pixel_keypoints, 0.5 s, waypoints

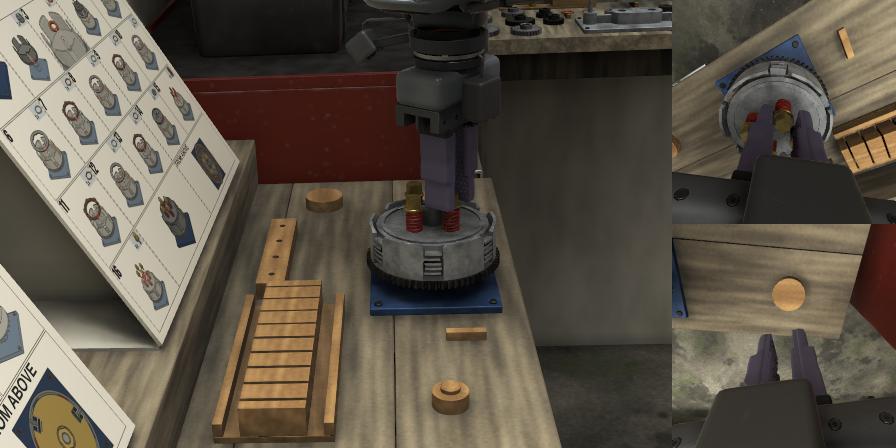R 131 -129 1163, 5 92 40, -22 -38 90, 17. L 106 -31 970, 5 92 39, -67 32 -67, 21. Base. Camera 468, -5 -92 -40

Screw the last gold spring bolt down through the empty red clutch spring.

R614168500 L611262500618461495606438505 B500500500
